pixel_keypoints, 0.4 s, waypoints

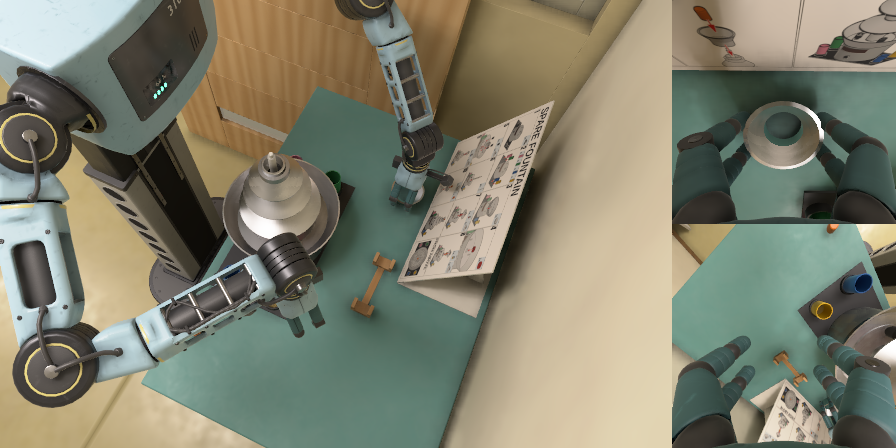R -71 145 923, -1 41 91, -47 -81 35, 68, tips 19 -42 131, 19 42 131, -19 42 131, -19 -42 131. L 173 -80 1262, -1 41 91, -42 82 -38, 65, tips 19 40 131, 19 -42 131, -19 -40 131, -19 40 131. Base. Camera 1143, 1 -41 -91

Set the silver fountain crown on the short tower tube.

R455590500469650501450590499t500500500i500500500m500500500r500500500 L577412500565464504574436496t500485499i500521498m500521497r500479498 B500500500
